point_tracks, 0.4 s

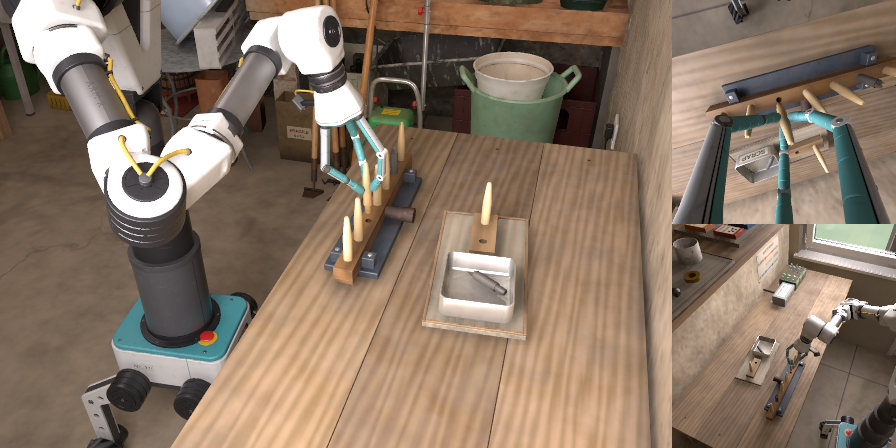R 55 -69 1174, 31 77 56, 84 -50 21, 10, tips 0 -11 198, 11 6 198, -9 6 198. Base. Camera 735, -4 -82 -57
0: (345.2, 127.1, 1.107)
1: (358.7, 188.4, 1.171)
2: (372.8, 180.2, 1.177)
3: (0.000, -0.011, 0.198)
4: (0.011, 0.006, 0.198)
5: (-0.009, 0.006, 0.198)
base: (0.000, 0.000, 0.000)

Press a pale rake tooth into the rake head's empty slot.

0: (348.1, 130.8, 1.109)
1: (359.8, 191.3, 1.175)
2: (373.8, 183.5, 1.182)
3: (0.000, 0.004, 0.192)
4: (-0.013, -0.007, 0.188)
5: (0.014, -0.007, 0.187)
